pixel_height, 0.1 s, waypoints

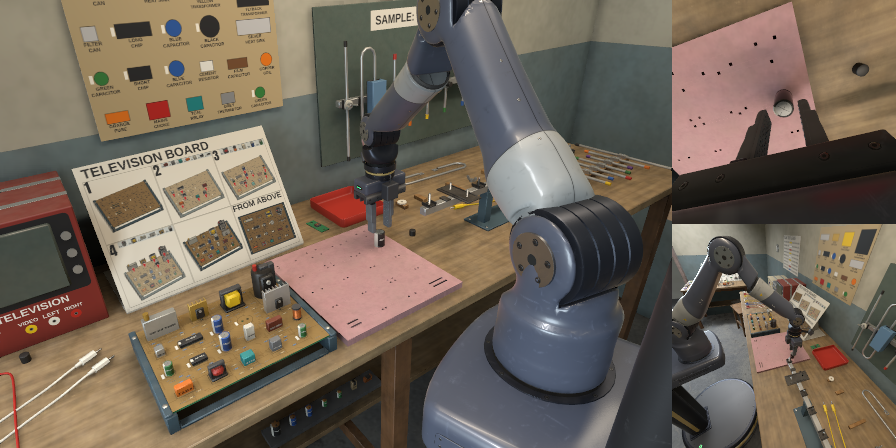R 81 508 946, 0 100 0, 83 0 56, 35. Base. Camera 564, -2 47 88, 100 4 0

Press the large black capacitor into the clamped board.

R379232031500500500500 B500501500
